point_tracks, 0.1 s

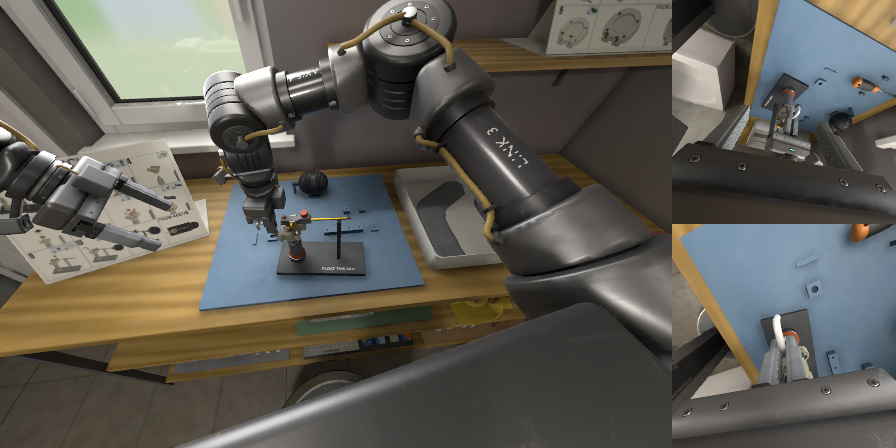R -158 6 548, -3 64 77, 2 -77 64, 7. L -317 -2 397, 54 42 73, -28 -73 62, 87. Base. Head -16 50. Camera 1401, 0 -65 -76
0: (259.4, 188.0, 0.456)
1: (269.5, 229.6, 0.540)
2: (271.8, 221.1, 0.557)
10: (58.5, 184.9, 0.309)
11: (162.2, 201.5, 0.430)
12: (149.1, 245.7, 0.363)
base: (0.000, 0.000, 0.000)
head: (-0.280, 0.865)

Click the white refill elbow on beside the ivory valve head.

0: (263.5, 194.6, 0.474)
1: (272.6, 233.3, 0.558)
2: (274.2, 227.2, 0.571)
10: (61.2, 183.7, 0.312)
11: (163.3, 200.8, 0.433)
12: (150.3, 244.2, 0.367)
